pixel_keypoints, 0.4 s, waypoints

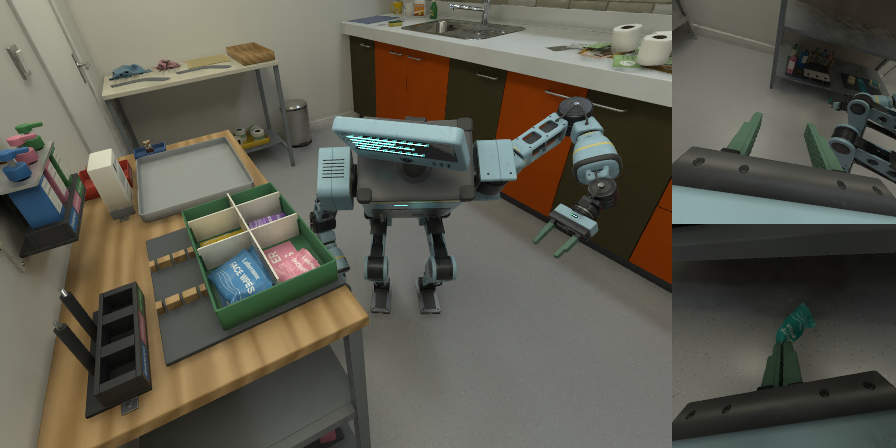R -60 472 1525, -41 91 4, -72 -35 60, 2. L 604 65 1033, -69 72 10, -43 -51 74, 59. Base. Camera 1352, -9 -80 -59

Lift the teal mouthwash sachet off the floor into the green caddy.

R502602497491641498489640494 B500500500
